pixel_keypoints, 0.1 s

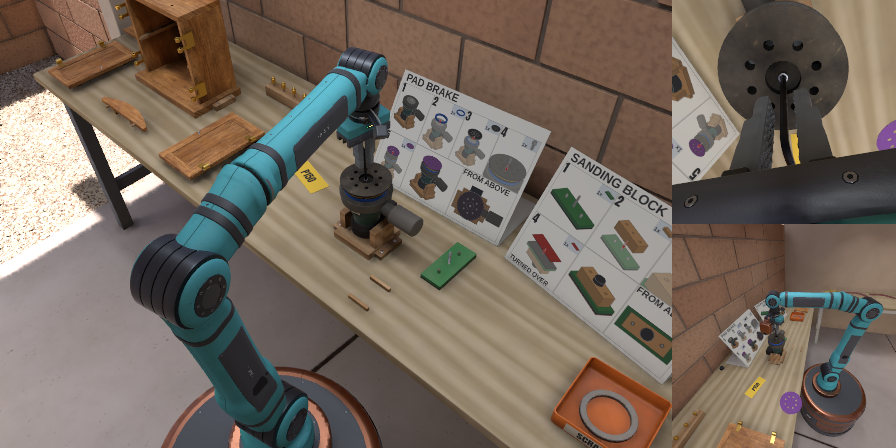R 64 -144 1314, 6 70 72, -81 45 -38, 18. Base. Camera 1084, -5 -70 -71

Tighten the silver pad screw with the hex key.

R526337499534398499521408499 B500500500
